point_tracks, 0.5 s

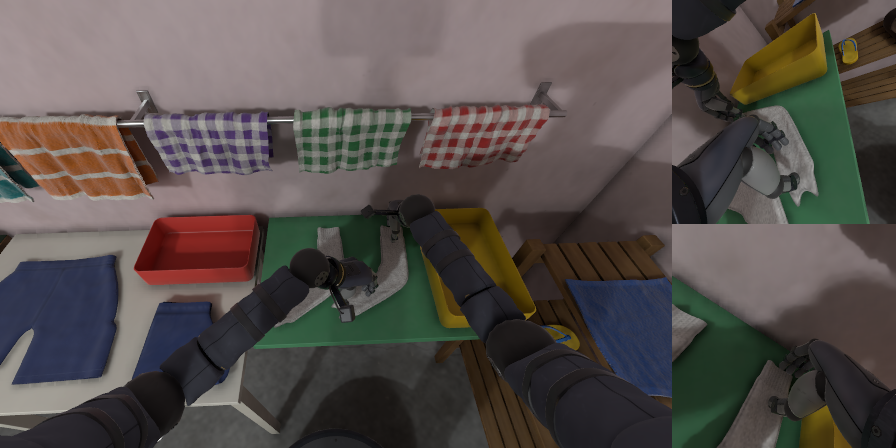R 160 17 865, 0 64 77, 4 -77 64, 44, tips 15 18 125, 21 77 126, 4 77 125, -12 78 122, -28 79 109. L 50 174 734, 0 64 77, -86 40 -33, 45, tips 15 -17 124, 21 -77 125, 4 -77 125, -12 -78 122, -27 -79 109. Base. Head 0 50. Camera 1534, 0 -64 -77
0: (398.3, 199.4, 0.772)
1: (392.5, 238.1, 0.844)
2: (390.6, 220.4, 0.885)
3: (0.015, 0.018, 0.125)
4: (0.021, 0.077, 0.126)
5: (0.004, 0.077, 0.125)
6: (-0.012, 0.078, 0.122)
7: (-0.028, 0.079, 0.109)
10: (358.6, 269.1, 0.642)
11: (344.4, 302.0, 0.723)
12: (366.9, 289.2, 0.744)
13: (0.015, -0.017, 0.124)
14: (0.021, -0.077, 0.125)
15: (0.004, -0.077, 0.125)
16: (-0.012, -0.078, 0.122)
17: (-0.027, -0.079, 0.109)
base: (0.000, 0.000, 0.000)
head: (0.000, 0.874)

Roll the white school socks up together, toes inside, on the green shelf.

0: (397.7, 202.6, 0.782)
1: (392.0, 240.6, 0.854)
2: (390.2, 223.0, 0.895)
3: (0.015, 0.017, 0.125)
4: (0.021, 0.076, 0.126)
10: (358.2, 272.0, 0.651)
11: (344.2, 304.2, 0.733)
12: (366.5, 291.4, 0.754)
15: (0.004, -0.076, 0.126)
16: (-0.012, -0.077, 0.122)
17: (-0.028, -0.079, 0.109)
head: (0.002, 0.874)
